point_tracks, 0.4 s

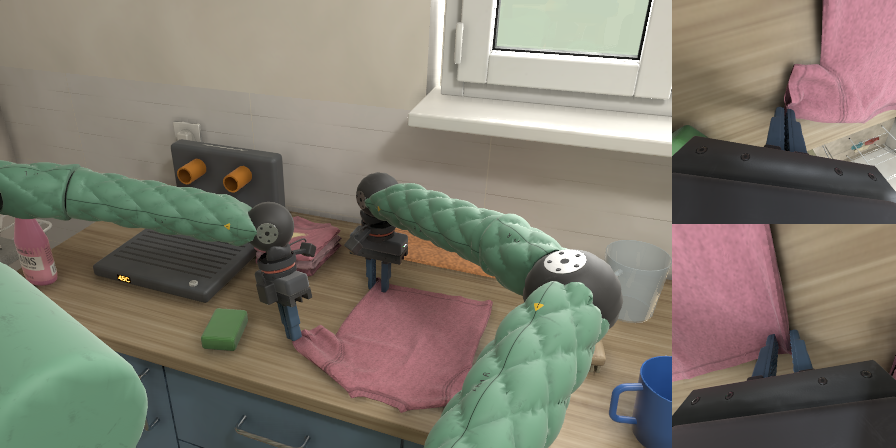R 90 127 1309, 3 88 47, -90 -18 40, 19. L -80 201 1153, 18 94 28, 61 11 -78, 3. Camera 744, -2 -88 -47
0: (377.7, 233.3, 1.253)
1: (386.1, 285.1, 1.302)
2: (369.2, 281.0, 1.317)
10: (278.7, 271.7, 1.119)
11: (295.7, 332.6, 1.144)
12: (288.8, 329.6, 1.162)

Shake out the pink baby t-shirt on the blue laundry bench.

0: (380.2, 234.9, 1.252)
1: (386.1, 286.1, 1.303)
2: (373.0, 282.9, 1.315)
10: (278.8, 271.7, 1.120)
11: (296.0, 332.8, 1.144)
12: (288.6, 329.5, 1.163)
